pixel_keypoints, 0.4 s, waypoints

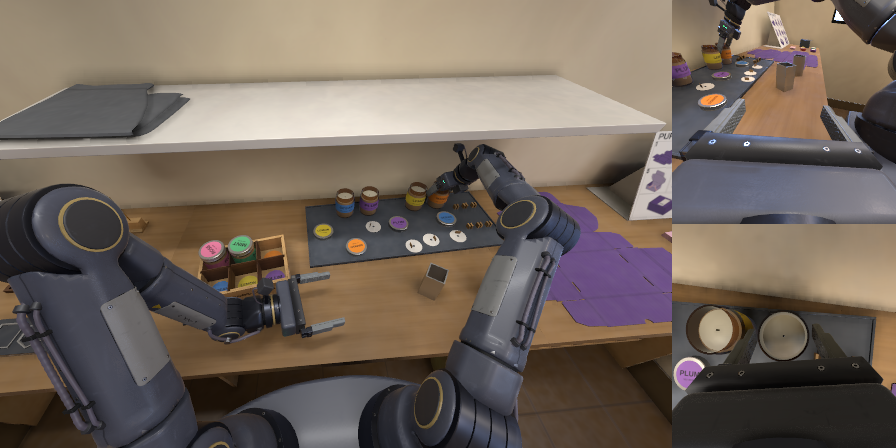R 381 -123 888, -15 25 96, 95 -22 21, 79. L -10 172 568, 95 -11 30, 29 69 -66, 110. Base. Head -8 46. Camera 635, 0 -69 -73

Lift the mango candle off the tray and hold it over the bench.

R624427500596451504610446495 B500500500 E501500
